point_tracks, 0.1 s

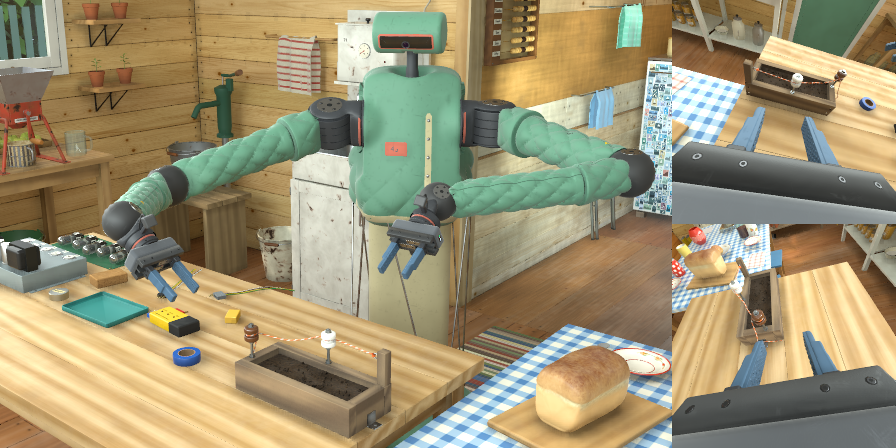R -314 136 1684, 66 68 -32, -61 23 -76, 50. L 125 97 1751, -50 71 -50, -80 -16 57, 50. Camera 806, 0 -96 -29
0: (146.6, 249.1, 1.723)
1: (193.8, 284.5, 1.711)
2: (168.1, 294.6, 1.658)
10: (419.2, 228.4, 1.811)
11: (380.0, 265.2, 1.771)
12: (407.8, 271.7, 1.731)

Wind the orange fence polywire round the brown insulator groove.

done
